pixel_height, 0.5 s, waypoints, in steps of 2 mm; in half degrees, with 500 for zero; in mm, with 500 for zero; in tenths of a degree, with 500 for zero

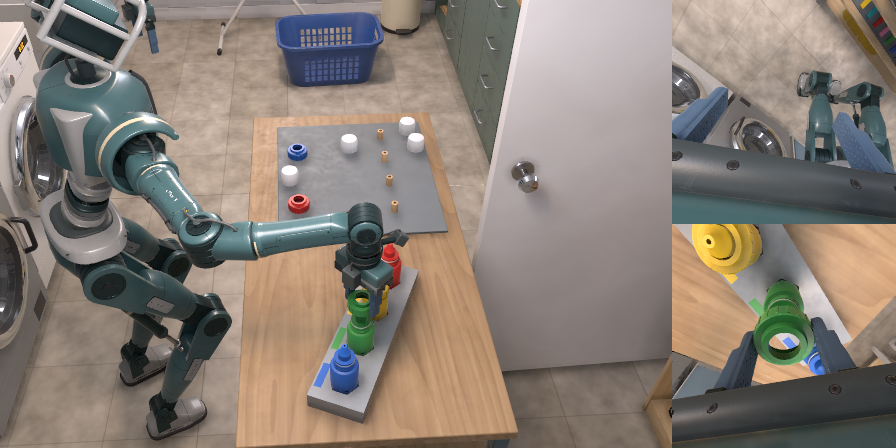R 51 1038 895, 0 100 -2, 72 -1 -69, 55. L -548 940 1797, 1 100 0, 55 0 -83, 110. Base. Camera 2017, 0 68 73, 100 0 0

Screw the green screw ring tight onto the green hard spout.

R361315467500500500490 B500500500
